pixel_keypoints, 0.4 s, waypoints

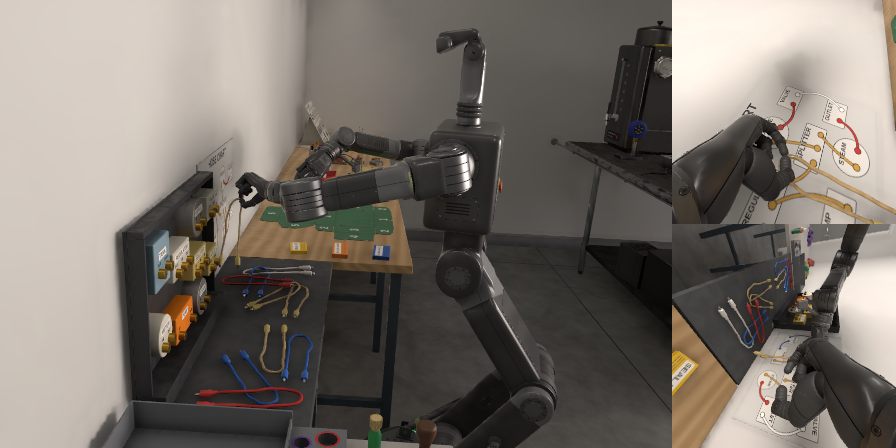R -117 -115 1942, -75 63 21, -2 30 -96, 10, tips 17 29 107, 18 64 108, 6 44 74, -10 40 66, -21 39 60. L -290 -72 1787, -82 46 35, 24 82 -53, 0, tips 19 -37 107, 21 -52 109, 6 -44 63, -10 -41 57, -22 -41 51. Base. Camera 1513, 4 -95 -29

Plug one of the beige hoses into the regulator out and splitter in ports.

R490409500t500500500i500501500m500501500r500499500l500500500 L437416493412462490410455490t500486491i501513491m500500500r500499499l500499499 B500500500
